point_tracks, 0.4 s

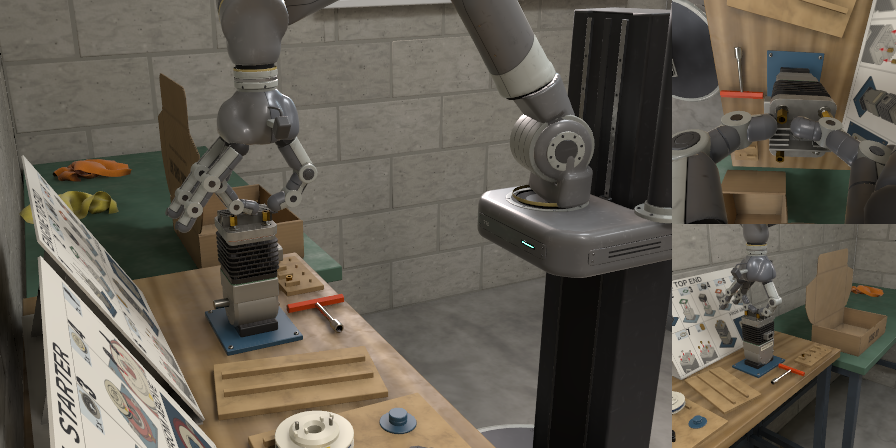R -104 -19 1040, 2 95 33, -92 14 -35, 12, tips 0 -19 158, 30 120 161, 0 17 160, -30 122 159. Base. Camera 1364, -2 -94 -33
0: (257.7, 127.4, 1.001)
1: (273.2, 208.2, 1.046)
2: (251.6, 211.3, 1.034)
3: (0.000, -0.019, 0.158)
4: (0.030, 0.120, 0.161)
5: (0.000, 0.017, 0.160)
6: (-0.030, 0.122, 0.159)
base: (0.000, 0.000, 0.000)

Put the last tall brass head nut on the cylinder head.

0: (261.9, 105.1, 1.023)
1: (277.3, 185.4, 1.067)
2: (255.4, 187.8, 1.057)
4: (0.030, 0.124, 0.157)
6: (-0.030, 0.125, 0.157)
